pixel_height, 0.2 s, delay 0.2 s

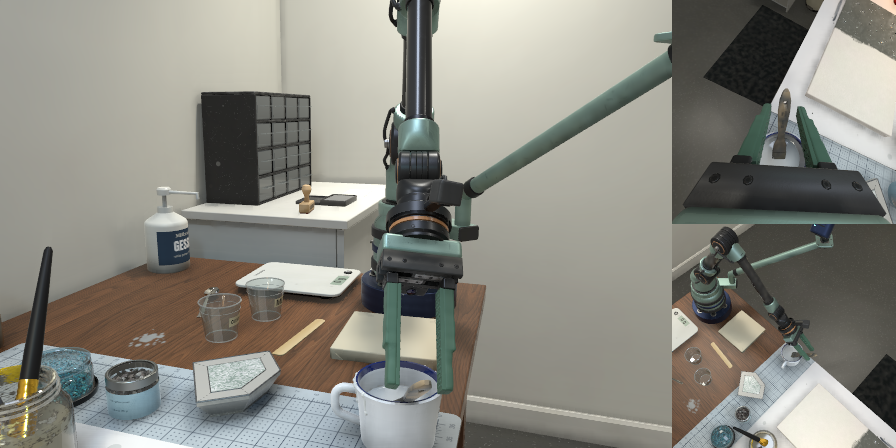R 75 239 456, -8 73 -68, -99 -13 -3, 37. Camera 350, 0 21 98, 100 0 0

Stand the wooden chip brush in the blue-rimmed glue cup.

R418374113500500500503
